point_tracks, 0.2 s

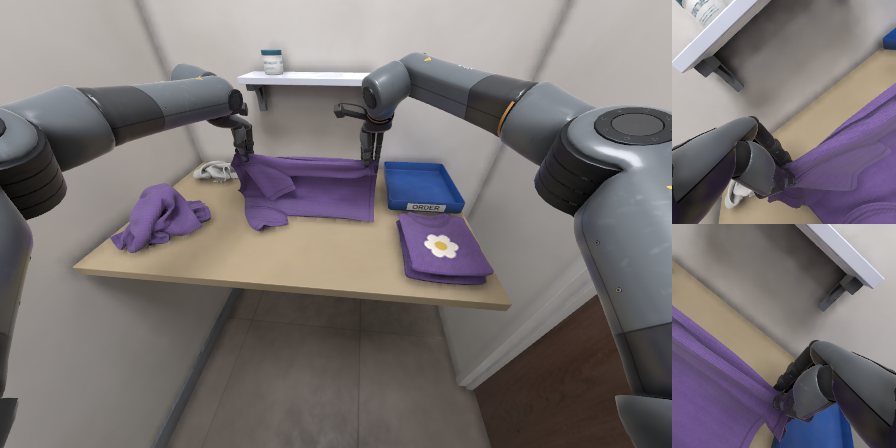R 87 -182 650, 0 77 64, 9 -64 76, 0, tips 16 36 124, 24 51 125, 6 53 125, -13 47 121. L -264 -204 680, 0 77 64, -10 64 -76, 0, tips 16 -35 124, 24 -51 125, 6 -52 125, -13 -48 121. Base. Head 0 40. Camera 429, 0 -77 -64
0: (369.4, 113.8, 0.573)
1: (365.5, 160.5, 0.643)
2: (365.4, 157.5, 0.658)
3: (0.016, 0.036, 0.124)
4: (0.024, 0.051, 0.125)
5: (0.006, 0.053, 0.125)
6: (-0.013, 0.047, 0.121)
10: (235.0, 110.9, 0.603)
11: (245.0, 156.0, 0.672)
12: (247.7, 153.2, 0.687)
13: (0.016, -0.035, 0.124)
14: (0.024, -0.051, 0.125)
15: (0.006, -0.052, 0.125)
16: (-0.013, -0.048, 0.121)
base: (0.000, 0.000, 0.000)
head: (-0.001, 0.697)

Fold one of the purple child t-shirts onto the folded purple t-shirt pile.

0: (369.1, 114.9, 0.577)
1: (365.3, 161.2, 0.646)
2: (365.2, 158.2, 0.662)
3: (0.023, 0.077, 0.101)
4: (0.022, 0.026, 0.112)
5: (0.006, 0.039, 0.117)
6: (-0.012, 0.048, 0.120)
10: (235.5, 111.7, 0.606)
11: (245.4, 156.4, 0.675)
12: (248.0, 153.6, 0.690)
13: (0.022, -0.077, 0.102)
14: (0.022, -0.025, 0.112)
15: (0.006, -0.039, 0.118)
16: (-0.013, -0.049, 0.121)
